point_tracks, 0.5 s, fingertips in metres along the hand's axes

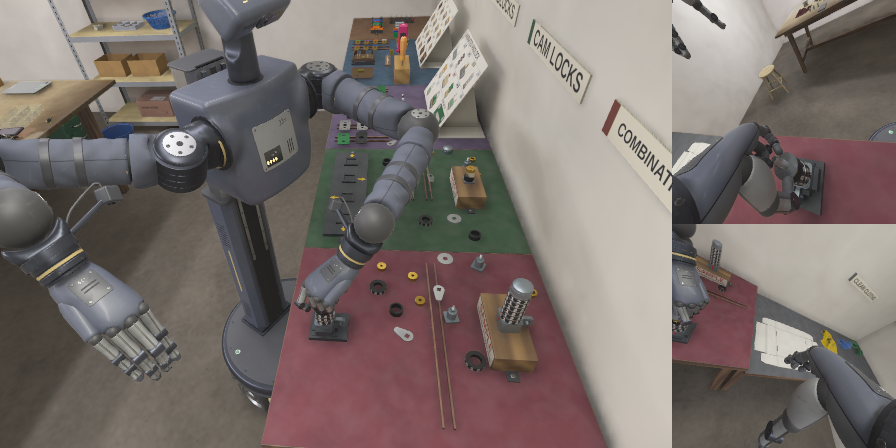R -276 163 563, 5 75 66, 85 32 -43, 96, tips 15 -12 123, 21 106 124, 4 106 125, -13 107 122, -28 104 102. L -27 165 818, 0 69 72, 84 -39 37, 21, tips 17 -21 107, 17 -70 108, 7 -45 63, -10 -42 56, -22 -42 51. Camera 753, -5 -75 -66
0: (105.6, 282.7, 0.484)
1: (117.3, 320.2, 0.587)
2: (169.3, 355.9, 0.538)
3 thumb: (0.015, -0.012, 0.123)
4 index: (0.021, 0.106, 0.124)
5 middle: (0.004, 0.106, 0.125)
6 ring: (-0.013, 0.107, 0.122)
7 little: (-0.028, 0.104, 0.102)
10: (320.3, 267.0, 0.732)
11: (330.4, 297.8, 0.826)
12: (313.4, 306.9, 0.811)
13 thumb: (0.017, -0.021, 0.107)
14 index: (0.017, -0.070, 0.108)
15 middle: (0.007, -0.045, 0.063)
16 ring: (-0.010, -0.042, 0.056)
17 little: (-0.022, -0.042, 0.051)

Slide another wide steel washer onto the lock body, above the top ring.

0: (105.6, 282.8, 0.484)
1: (117.3, 320.3, 0.587)
2: (169.3, 356.0, 0.538)
10: (320.8, 273.4, 0.743)
11: (327.6, 304.8, 0.834)
12: (317.0, 310.5, 0.824)
13 thumb: (0.017, -0.025, 0.105)
14 index: (0.018, -0.065, 0.106)
16 ring: (-0.010, -0.041, 0.057)
17 little: (-0.022, -0.042, 0.050)
